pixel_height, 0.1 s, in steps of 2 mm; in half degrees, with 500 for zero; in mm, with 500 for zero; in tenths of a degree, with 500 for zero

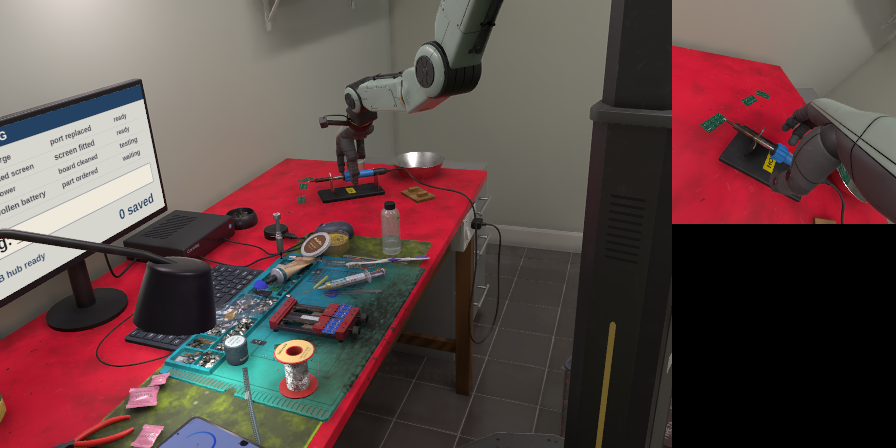R -4 524 1547, -2 100 0, -18 -1 98, 70, tips 15 17 148, 30 117 150, 5 96 150, -13 45 71. Base. Camera 1335, -3 40 92, 100 8 0

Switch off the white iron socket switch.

R349172406500500500505t500500500i501511497m501500500r500500501 B500500500
